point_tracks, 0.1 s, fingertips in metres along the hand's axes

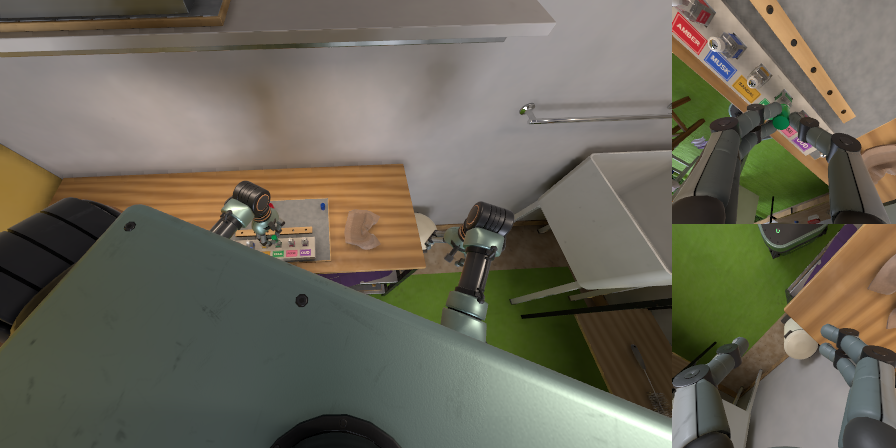R 342 92 735, 0 43 90, -76 -59 28, 80, tips 0 -49 146, 12 48 146, -12 48 146. L -215 42 810, 1 47 88, 66 -66 35, 9, tips 0 13 145, 12 -11 146, -12 -15 146. Base. Head 22 64. Camera 865, 0 -43 -90
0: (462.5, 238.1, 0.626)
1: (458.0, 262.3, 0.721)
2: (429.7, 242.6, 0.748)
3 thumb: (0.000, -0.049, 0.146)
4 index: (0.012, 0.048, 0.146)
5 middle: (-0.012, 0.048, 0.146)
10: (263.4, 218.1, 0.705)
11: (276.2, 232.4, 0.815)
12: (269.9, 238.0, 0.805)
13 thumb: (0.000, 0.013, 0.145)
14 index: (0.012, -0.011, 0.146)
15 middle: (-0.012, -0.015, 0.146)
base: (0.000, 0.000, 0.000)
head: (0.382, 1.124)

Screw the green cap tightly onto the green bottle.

0: (462.5, 238.0, 0.626)
1: (458.1, 262.3, 0.721)
2: (429.7, 242.5, 0.748)
5 middle: (-0.012, 0.049, 0.146)
10: (264.4, 219.7, 0.714)
11: (276.0, 234.5, 0.823)
12: (271.5, 238.3, 0.816)
13 thumb: (0.000, -0.001, 0.139)
14 index: (0.012, -0.002, 0.142)
15 middle: (-0.012, -0.003, 0.141)
base: (0.000, 0.000, -0.001)
head: (0.381, 1.124)
